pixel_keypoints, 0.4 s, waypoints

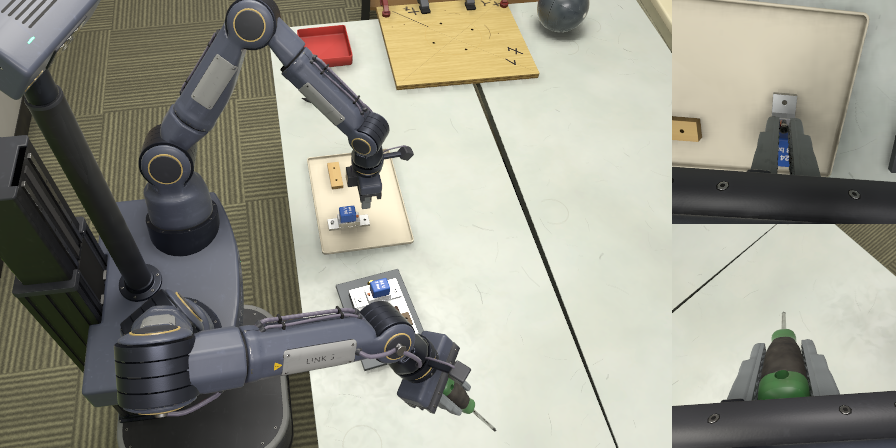R 197 280 997, 58 57 58, -42 82 -39, 31. L 68 -53 1430, 1 58 82, 15 81 -57, 8. Base. Camera 1220, 0 -58 -82

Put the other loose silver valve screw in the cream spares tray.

R583707500622747495617765506 L530434528529487527527476524 B501500500
